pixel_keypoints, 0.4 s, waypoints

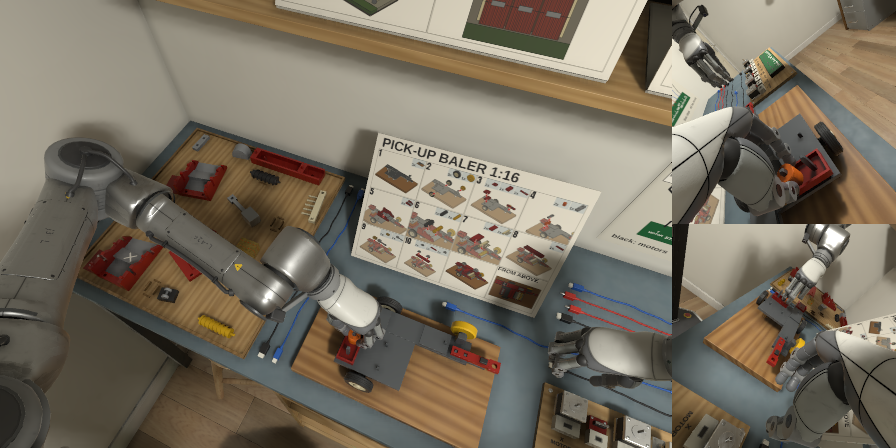R 401 248 666, 2 54 84, -91 -34 24, 40, tips 14 23 134, 25 79 135, 6 79 135, -11 79 131. L 34 208 766, 4 54 84, -91 -32 25, 16, tips 16 -34 134, 26 -67 135, 6 -66 135, -11 -47 60. Base. Camera 852, -2 -54 -84

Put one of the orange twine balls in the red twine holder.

R782692500760734499719709501t500500499i500500499m500501500r500500500 L518628500507656501528669500t500504500i500496500m500496500r500500500 B500500500
